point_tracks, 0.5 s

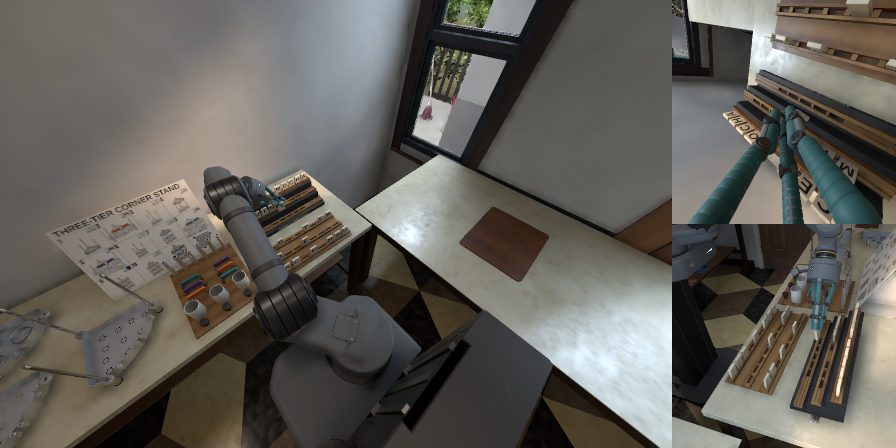R -241 -97 981, 48 15 87, 24 93 -29, 10. Base. Camera 824, 0 -65 -76
0: (258.8, 193.6, 0.877)
1: (279.4, 197.6, 0.986)
2: (280.5, 203.9, 0.977)
base: (0.000, 0.000, 0.000)

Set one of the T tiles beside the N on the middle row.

0: (257.7, 188.2, 0.911)
1: (276.7, 193.1, 1.022)
2: (277.7, 198.7, 1.014)
